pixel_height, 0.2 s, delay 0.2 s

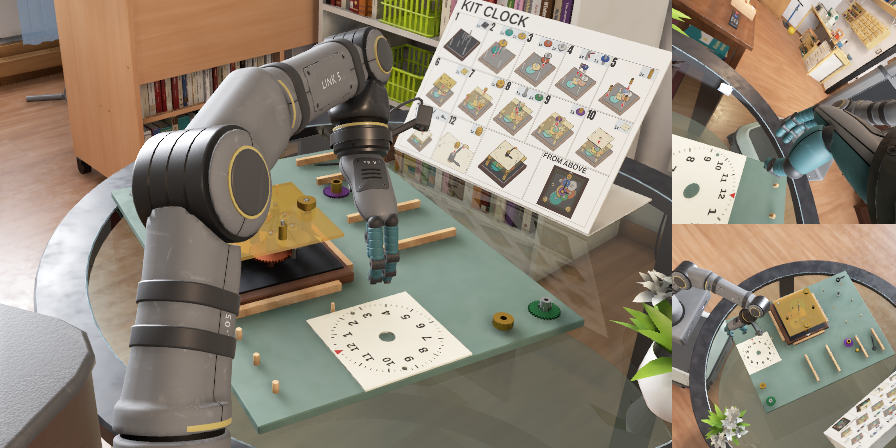R 58 481 774, 1 100 2, 12 2 -99, 33, tips 12 16 104, 20 62 106, 5 63 105. Base. Camera 649, 1 49 87, 100 -3 0

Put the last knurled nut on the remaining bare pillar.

R414266148499472500504t500498500i500503499m500502500 B500500500
